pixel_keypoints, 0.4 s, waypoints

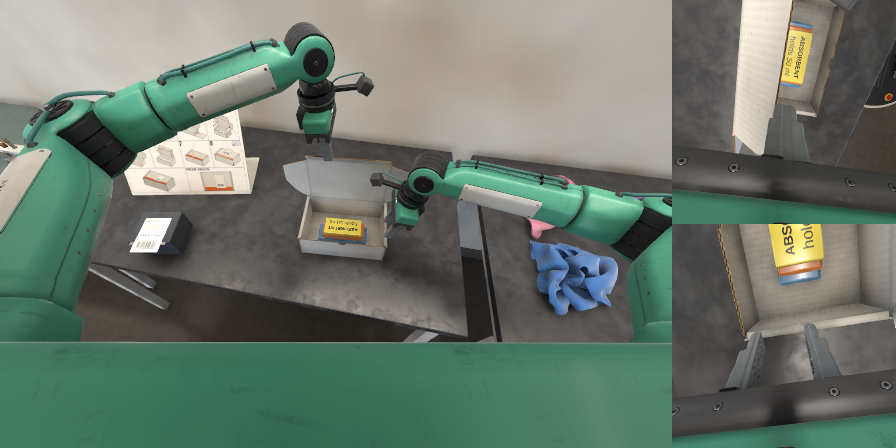R 145 7 704, -23 54 81, 11 -81 58, 40. L -18 -158 588, 13 58 81, -11 82 -57, 0. Base. Head 0 55. Camera 1497, 0 -57 -82

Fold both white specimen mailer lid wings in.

R617396372582462380579436387 L416306555443390514449365551 B500500500 E500500
